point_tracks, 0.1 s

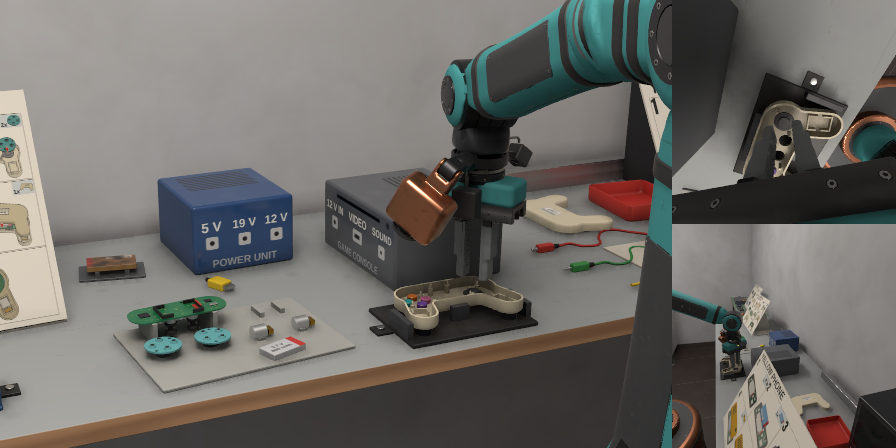R 175 55 1364, 0 95 32, 86 17 -49, 20. Camera 542, 1 -95 -32
0: (477.7, 175.6, 1.326)
1: (459.0, 263.8, 1.374)
2: (488.1, 269.7, 1.354)

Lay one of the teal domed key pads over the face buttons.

0: (467.3, 168.1, 1.317)
1: (444.6, 256.6, 1.367)
2: (482.4, 263.5, 1.344)
